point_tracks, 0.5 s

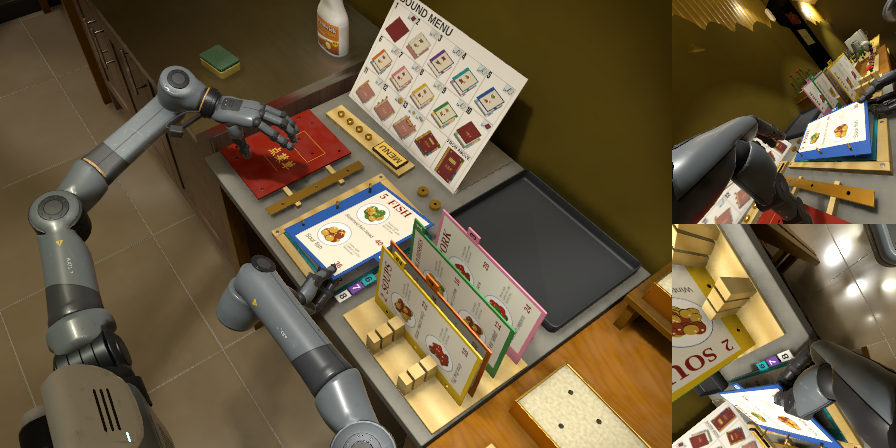R -8 98 1164, 65 -62 44, 16 68 71, 0, tips 16 40 123, 24 53 124, 6 53 123, -13 53 120. L -146 -164 1261, 49 60 63, -85 16 50, 96, tips 17 13 122, 29 -106 123, 6 -107 125, -18 -107 121. Base. Camera 1042, -1 -61 -79
0: (289.4, 314.3, 1.111)
1: (329.8, 269.3, 1.157)
2: (331.6, 275.6, 1.171)
3: (0.016, 0.040, 0.123)
4: (0.024, 0.053, 0.124)
5: (0.006, 0.053, 0.123)
6: (-0.013, 0.053, 0.120)
10: (233.6, 105.6, 1.185)
11: (246.1, 152.4, 1.290)
12: (289.0, 140.2, 1.232)
13: (0.017, 0.013, 0.122)
14: (0.029, -0.106, 0.123)
15: (0.006, -0.107, 0.125)
16: (-0.018, -0.107, 0.121)
base: (0.000, 0.000, 0.000)

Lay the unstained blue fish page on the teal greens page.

0: (287.3, 308.2, 1.103)
1: (330.3, 271.4, 1.167)
2: (330.8, 279.0, 1.179)
3: (0.024, 0.076, 0.103)
4: (0.022, 0.031, 0.113)
5: (0.006, 0.044, 0.119)
6: (-0.013, 0.050, 0.119)
10: (233.6, 105.6, 1.185)
11: (246.0, 152.5, 1.289)
12: (289.0, 140.2, 1.231)
